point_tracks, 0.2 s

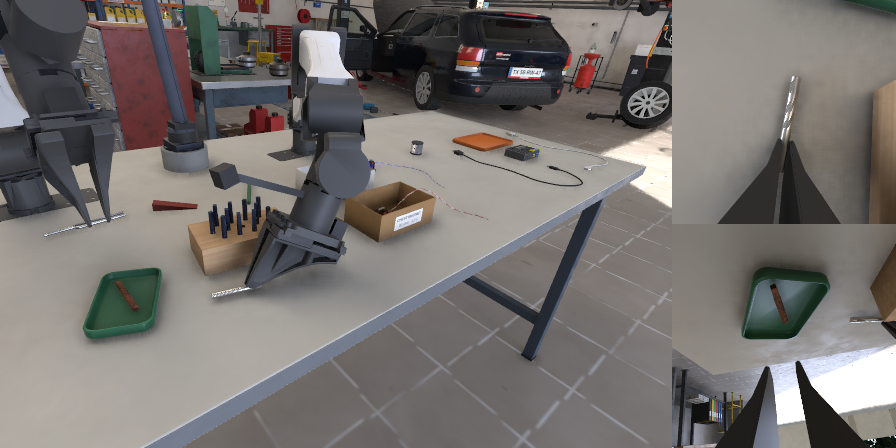R -287 -11 445, 39 92 -2, 74 -30 61, 17. L -108 71 482, -40 91 10, -43 -28 86, 5. Camera 318, 6 -88 -48
0: (58.1, 122.4, 0.448)
1: (77.6, 218.6, 0.433)
2: (112.6, 209.8, 0.456)
10: (287.5, 192.5, 0.471)
11: (249.5, 273.6, 0.493)
12: (254.1, 281.5, 0.472)

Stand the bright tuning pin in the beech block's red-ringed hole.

10: (290.6, 177.4, 0.462)
11: (252.3, 261.6, 0.482)
12: (256.1, 267.4, 0.465)
